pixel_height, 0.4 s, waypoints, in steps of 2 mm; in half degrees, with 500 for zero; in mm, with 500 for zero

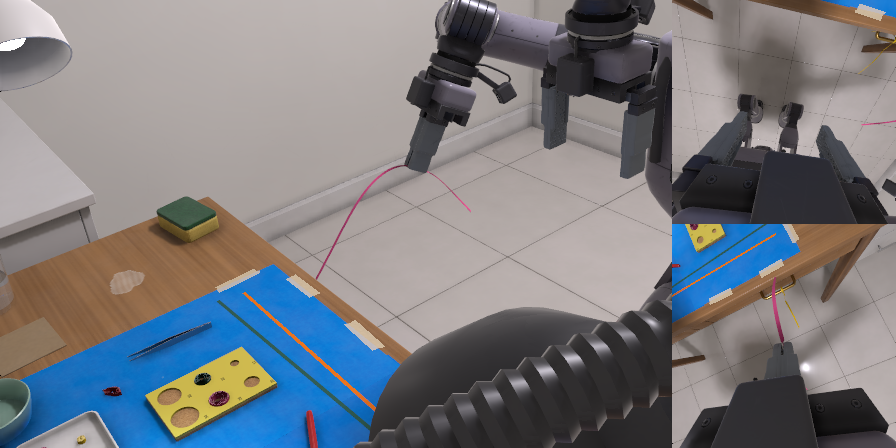R 64 496 992, -42 88 -21, -34 7 94, 1. L 241 387 763, 0 100 0, -57 0 82, 94. Camera 1385, -6 51 86, 99 11 0

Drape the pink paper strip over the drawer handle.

R429156441502474510499 L591148499
